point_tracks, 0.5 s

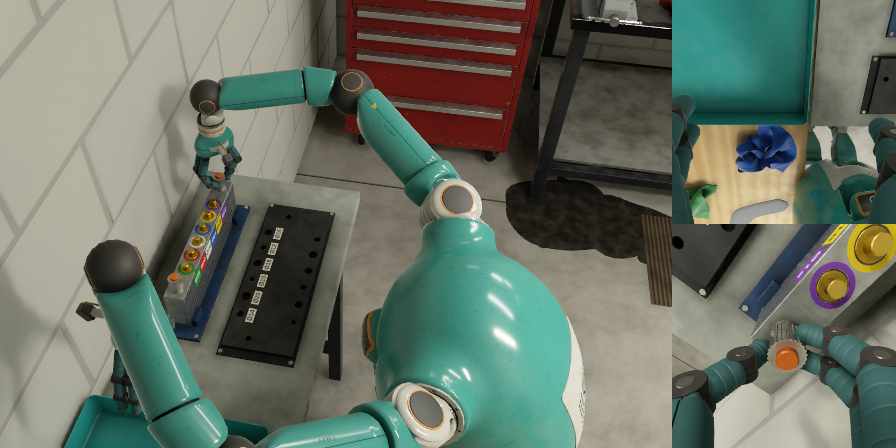R -268 -107 1679, -1 67 74, -84 40 -37, 16, tips 0 -17 145, 12 17 146, -12 16 146. L -286 212 1117, 1 67 74, 24 -72 65, 126, tips 0 75 145, 12 -74 147, -12 -74 147. Base. Camera 1305, -1 -67 -74
0: (212.7, 137.6, 1.590)
1: (225.8, 173.8, 1.686)
2: (211.7, 179.8, 1.673)
3: (0.000, -0.017, 0.145)
4: (0.012, 0.017, 0.146)
5: (-0.012, 0.016, 0.146)
10: (132.0, 316.5, 1.028)
11: (167.4, 322.7, 1.164)
12: (128.3, 403.3, 1.070)
13: (0.000, 0.075, 0.145)
14: (0.012, -0.074, 0.147)
15: (-0.012, -0.074, 0.147)
base: (0.000, 0.000, 0.000)

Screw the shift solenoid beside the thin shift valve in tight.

0: (210.9, 138.7, 1.586)
1: (222.2, 179.2, 1.673)
2: (214.6, 175.7, 1.681)
3: (0.000, 0.022, 0.118)
4: (0.012, -0.015, 0.130)
5: (-0.012, -0.016, 0.129)
10: (132.0, 316.8, 1.027)
11: (167.4, 322.9, 1.164)
12: (128.3, 403.5, 1.069)
